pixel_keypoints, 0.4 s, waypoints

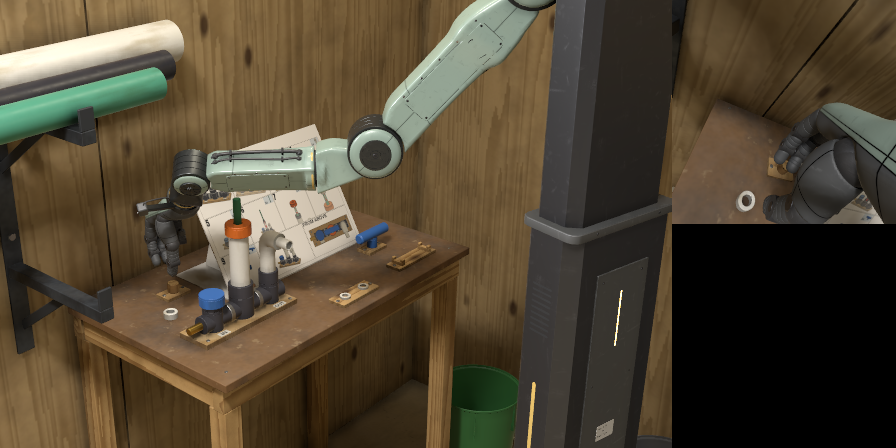R -343 77 2077, 0 92 40, -49 -34 80, 40, tips 19 27 149, 31 86 150, 8 86 149, -14 49 80. Base. Camera 1801, 0 -92 -40

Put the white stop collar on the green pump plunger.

R330526515338613516329597514t500501500m500500500r501500500 B500500500
